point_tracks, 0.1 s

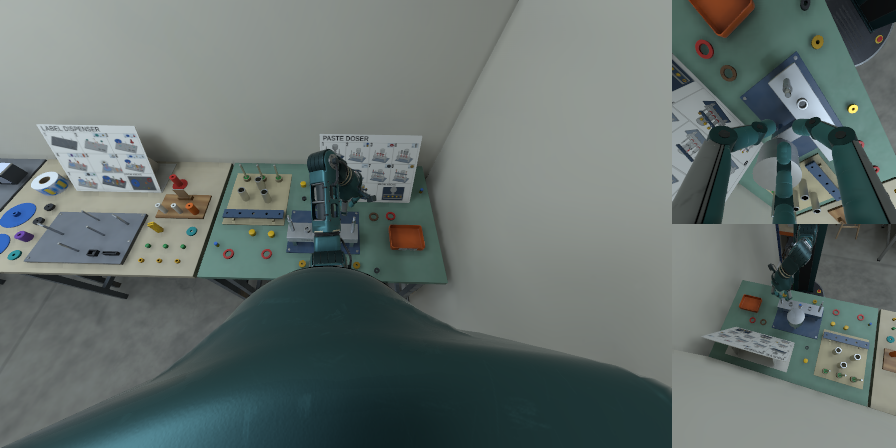R 34 -64 786, 0 49 87, -93 33 -18, 24, tips 0 -20 152, 18 10 153, -18 10 152. Base. Camera 874, 0 -49 -87
0: (345.9, 182.9, 0.681)
1: (350.4, 202.9, 0.790)
2: (338.8, 206.9, 0.782)
3: (0.000, -0.020, 0.152)
4: (0.018, 0.010, 0.153)
5: (-0.018, 0.010, 0.152)
base: (0.000, 0.000, 0.000)

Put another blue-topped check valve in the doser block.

0: (346.4, 182.3, 0.686)
1: (350.8, 202.4, 0.794)
2: (339.1, 206.4, 0.786)
5: (-0.018, 0.010, 0.153)
base: (0.043, -0.002, -0.081)
